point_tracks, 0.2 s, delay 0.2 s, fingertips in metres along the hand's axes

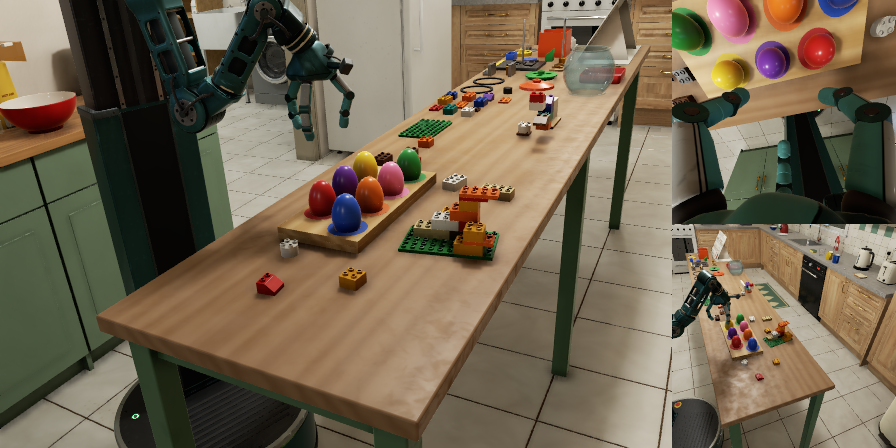R -37 -194 1189, 8 91 41, -96 19 -23, 90, tips 0 -53 152, 46 26 152, -46 27 152. Base. Camera 487, -8 -91 -41
0: (310.1, 62.4, 1.140)
1: (342.7, 120.3, 1.202)
2: (289.0, 128.7, 1.177)
3 thumb: (0.000, -0.053, 0.152)
4 index: (0.046, 0.026, 0.152)
5 middle: (-0.046, 0.027, 0.152)
base: (0.000, 0.000, 0.000)

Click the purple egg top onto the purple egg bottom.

done
